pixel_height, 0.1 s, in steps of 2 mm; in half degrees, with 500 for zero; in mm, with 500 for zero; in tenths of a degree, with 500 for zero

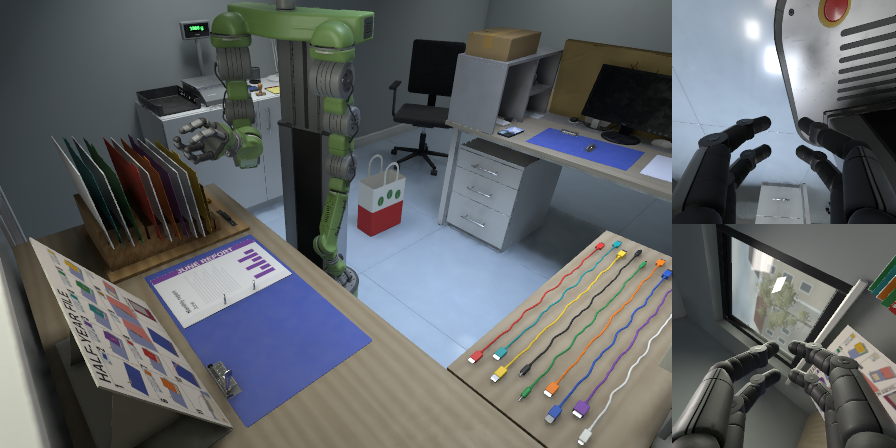R -340 367 903, -37 -37 -85, -60 80 -9, 9, tips 18 -13 147, 18 13 146, -18 13 146, -18 -12 147. L 33 1172 1345, 26 94 24, -71 2 70, 29, tips 18 23 146, 18 -22 147, -18 -22 147, -18 22 147. Base. Camera 1576, 1 55 84, 100 -1 0

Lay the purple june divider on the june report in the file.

R180122625491490515501t500500500i500500500m500500500r500500500 L340280202500500500501t500500501i500499500m500499500r500501500
